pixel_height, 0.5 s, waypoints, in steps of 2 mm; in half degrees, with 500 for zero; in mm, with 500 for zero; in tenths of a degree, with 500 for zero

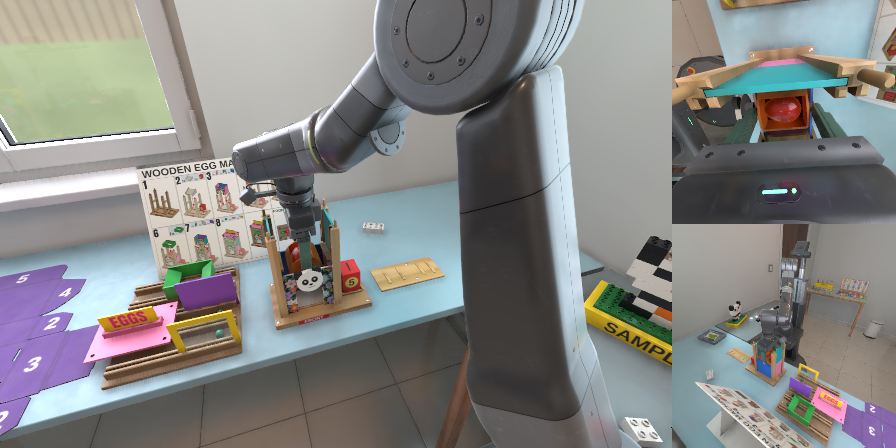R -86 398 513, 0 100 0, -28 0 96, 80. Base. Camera 1303, -2 54 84, 100 3 0

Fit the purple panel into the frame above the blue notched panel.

R290203511500500500500 B500500500
